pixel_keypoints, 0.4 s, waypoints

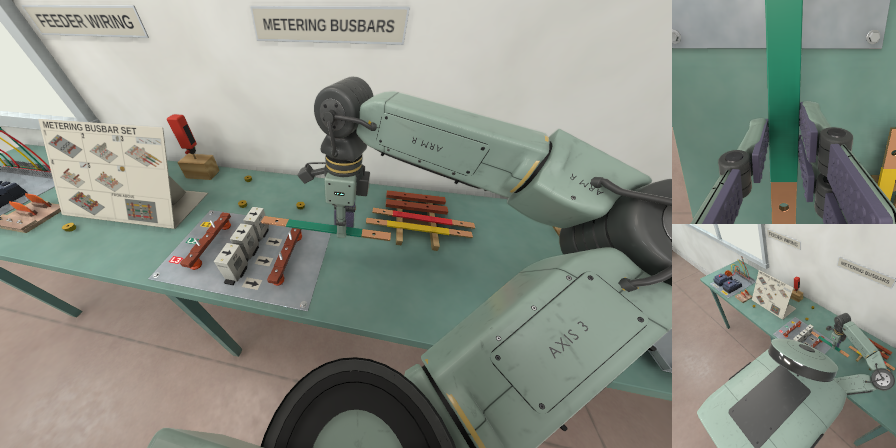R 15 4 501, 1 71 71, 20 -69 69, 21. Base. Head 12 45. Camera 500, 0 -71 -71

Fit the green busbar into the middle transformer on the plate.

R489482616488543607490530587 B500500500
